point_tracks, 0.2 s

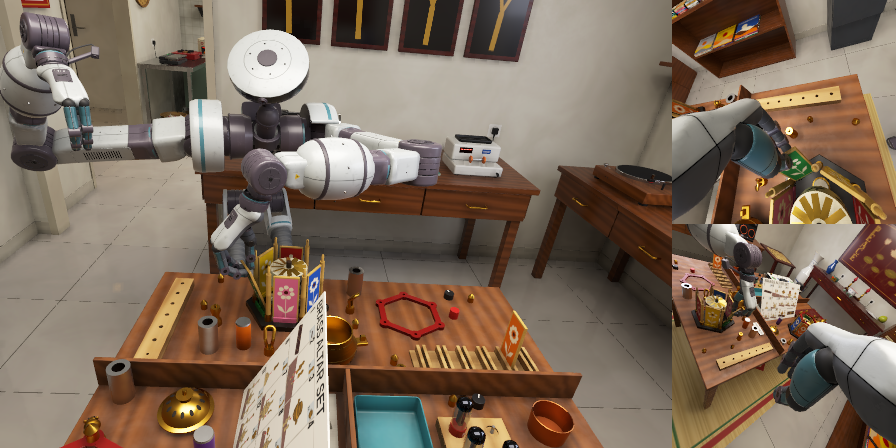R -608 -200 1015, -8 89 44, 58 40 -71, 24, tips 21 35 153, 30 80 155, 6 81 154. L -219 100 1027, 20 77 61, 85 -44 28, 1, tips 21 -48 153, 30 -70 154, 6 -69 153. Base. Camera 1475, 8 -89 -44
0: (70.3, 86.9, 0.962)
1: (78.6, 136.6, 1.031)
2: (81.6, 141.5, 0.999)
3: (0.021, 0.035, 0.153)
4: (0.030, 0.080, 0.155)
5: (0.006, 0.081, 0.154)
10: (226.5, 226.5, 0.953)
11: (248.0, 262.4, 1.030)
12: (240.0, 266.5, 1.024)
13: (0.021, -0.048, 0.153)
14: (0.030, -0.070, 0.154)
15: (0.006, -0.069, 0.153)
base: (0.000, 0.000, 0.000)

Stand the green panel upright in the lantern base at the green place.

0: (70.5, 87.1, 0.962)
1: (78.8, 136.7, 1.031)
2: (81.8, 141.6, 0.999)
3: (0.022, 0.035, 0.153)
4: (0.030, 0.080, 0.154)
10: (226.0, 226.3, 0.952)
11: (247.6, 262.2, 1.029)
12: (240.0, 266.1, 1.023)
13: (0.022, -0.060, 0.149)
14: (0.030, -0.062, 0.152)
15: (0.006, -0.063, 0.150)
